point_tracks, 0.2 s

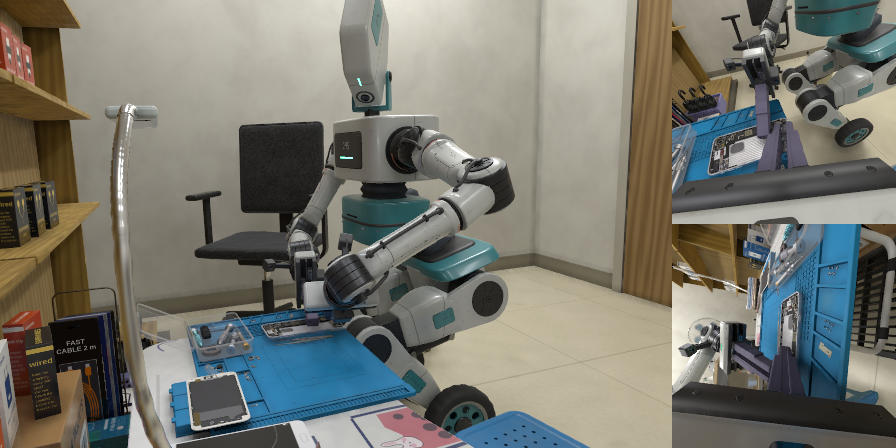R -49 197 1041, 15 48 -86, -2 88 48, 0. L -7 180 1026, -10 37 92, 99 -6 13, 9. Camera 373, -3 -99 -16
0: (305.7, 284.1, 1.144)
1: (311.4, 314.2, 1.036)
2: (311.5, 321.8, 1.046)
10: (338.1, 297.4, 0.915)
11: (338.8, 310.4, 1.028)
12: (324.7, 311.6, 1.024)

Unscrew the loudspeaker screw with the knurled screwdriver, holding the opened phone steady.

0: (305.7, 284.6, 1.145)
1: (311.4, 315.0, 1.036)
2: (311.5, 322.6, 1.046)
10: (338.0, 297.5, 0.915)
11: (336.7, 310.7, 1.027)
12: (326.8, 311.5, 1.024)
